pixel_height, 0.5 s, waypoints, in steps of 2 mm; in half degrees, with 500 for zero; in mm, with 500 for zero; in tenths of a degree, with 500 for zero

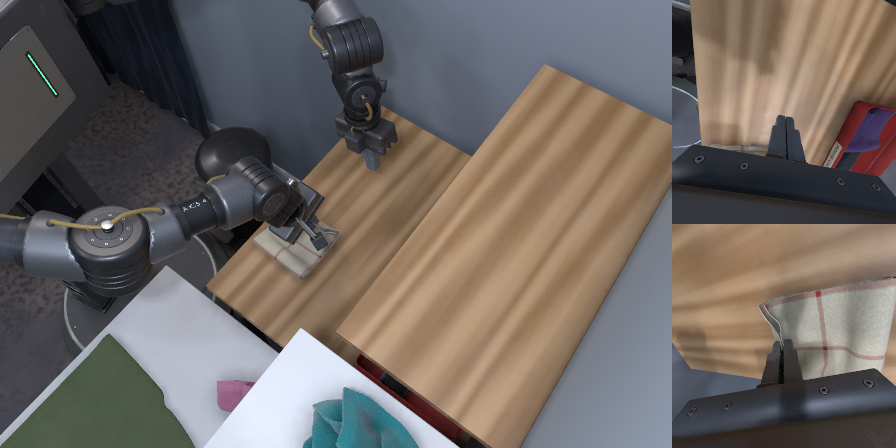R -79 1014 542, 23 93 29, -56 37 -74, 3. L 49 934 633, 16 98 -12, 78 -20 -59, 0. Base. Camera 1842, -2 88 47, 100 3 0

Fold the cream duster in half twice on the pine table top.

R311220414502500499512 L372162454500500500505 B500500500
